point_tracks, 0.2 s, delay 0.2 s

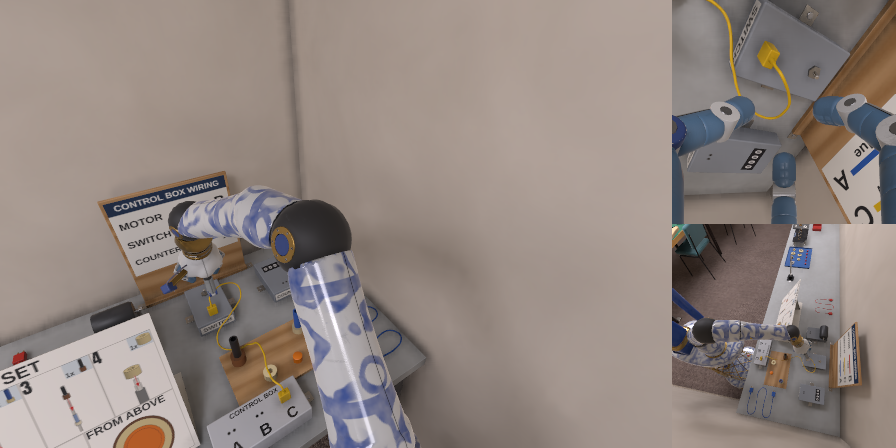R -322 137 809, -20 57 80, -51 -76 41, 46, tips 0 -31 146, 26 16 147, -27 15 147. Base. Head -33 35. Camera 1546, 0 -82 -57
0: (198.5, 254.5, 0.713)
1: (209.5, 289.4, 0.795)
2: (200.3, 267.6, 0.822)
3: (0.000, -0.031, 0.146)
4: (0.026, 0.016, 0.147)
5: (-0.027, 0.015, 0.147)
base: (0.000, 0.000, 0.000)
head: (-0.584, 0.604)

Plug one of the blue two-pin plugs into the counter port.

0: (228.3, 246.8, 0.714)
1: (241.2, 284.8, 0.792)
2: (224.4, 266.0, 0.818)
3: (0.000, -0.033, 0.146)
4: (0.029, 0.017, 0.147)
5: (-0.028, 0.016, 0.147)
